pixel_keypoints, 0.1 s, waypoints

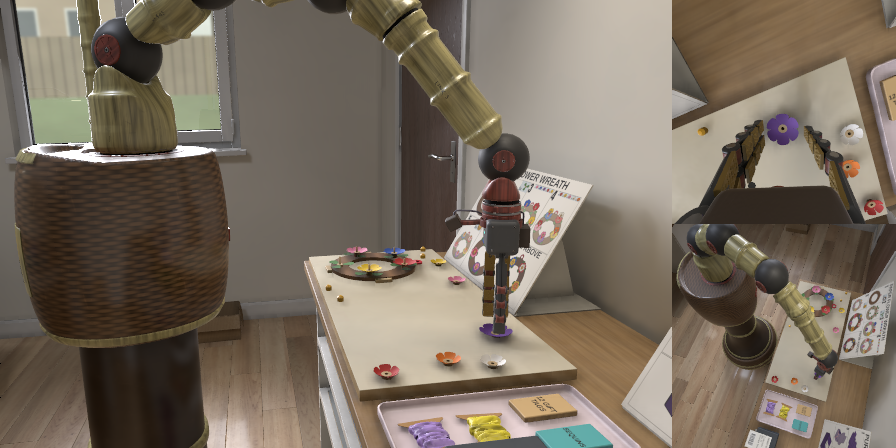R 287 160 984, 3 97 23, -19 23 -95, 64. Base. Camera 445, -2 -97 -22

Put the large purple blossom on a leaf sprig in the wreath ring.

R662541502 B500500500
